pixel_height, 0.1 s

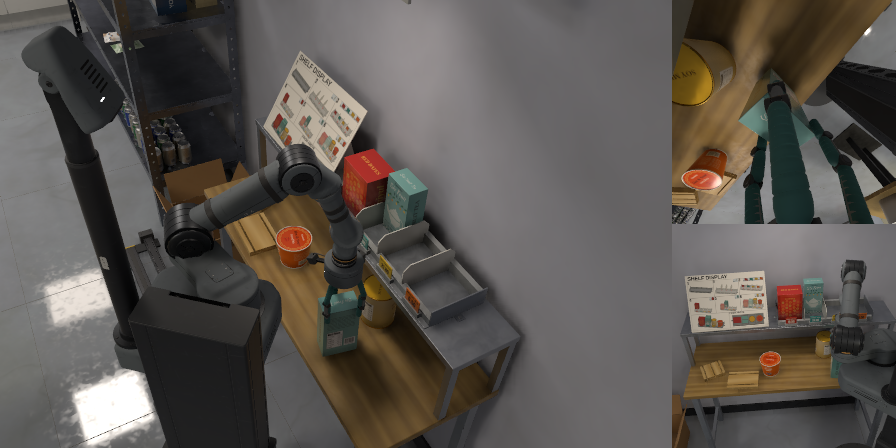R 61 1329 1078, -1 100 0, 30 0 -95, 86. Base. Camera 1512, 2 68 73, 100 -4 0

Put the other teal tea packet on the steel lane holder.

R340306193500498500497
